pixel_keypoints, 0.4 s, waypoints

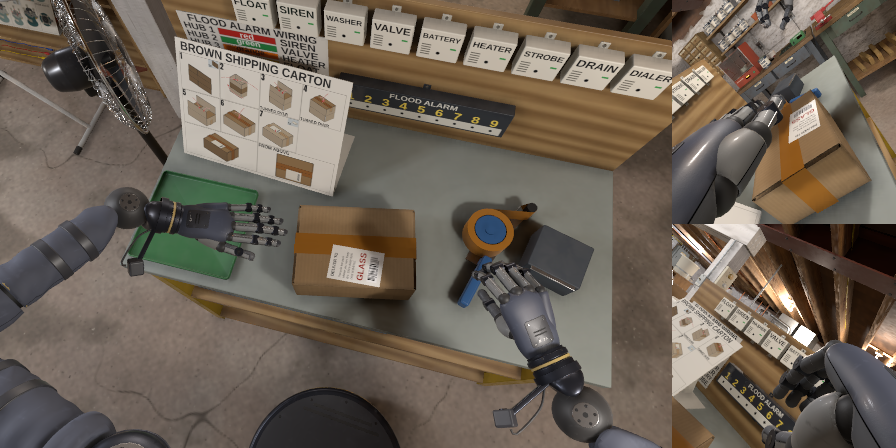R 245 103 712, -27 -38 89, -25 -86 -44, 26, tips 15 26 124, 21 67 125, 4 67 125, -13 68 121, -27 70 109. L -192 44 861, 38 36 85, -92 11 36, 30, tips 55 -104 75, 27 -144 97, 4 -153 102, -18 -145 98, -40 -123 85. Base. Camera 992, -1 -37 -93

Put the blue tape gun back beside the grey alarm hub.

R692653501645607503641572500t500499500i500500500m499500500r500500500l500500500 L366499501396533499413529502i500500500m500500501r500500500l499500500 B500500600
